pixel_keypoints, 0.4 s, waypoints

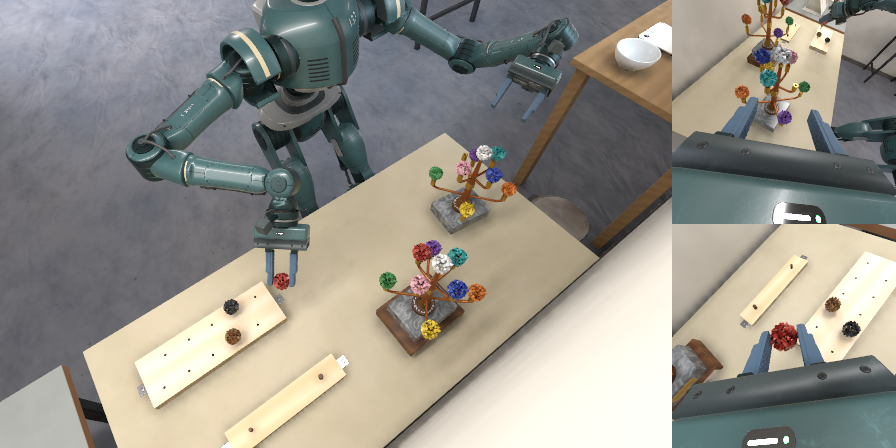R -117 120 841, -4 98 19, -100 -6 7, 36. L 428 -281 959, -55 83 7, -77 -54 35, 70. Base. Camera 945, -3 -53 -85

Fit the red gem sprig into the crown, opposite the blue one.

R489438519510515524490521514 L701265500
